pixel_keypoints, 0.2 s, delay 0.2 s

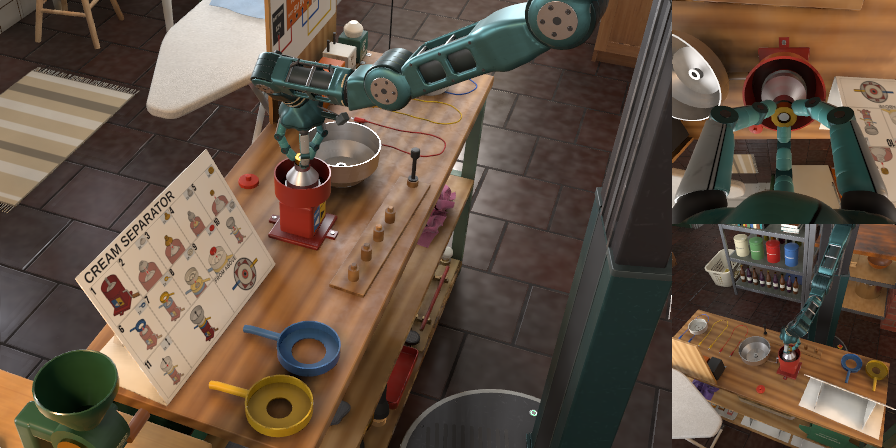R -71 -144 1840, -1 76 65, -79 40 -47, 24, tips 0 -19 152, 17 10 152, -18 11 151. Base. Camera 1290, 1 -76 -65

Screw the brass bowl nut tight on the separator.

R465327500472394499460401502t500499500i501500500m499500500 B500500500
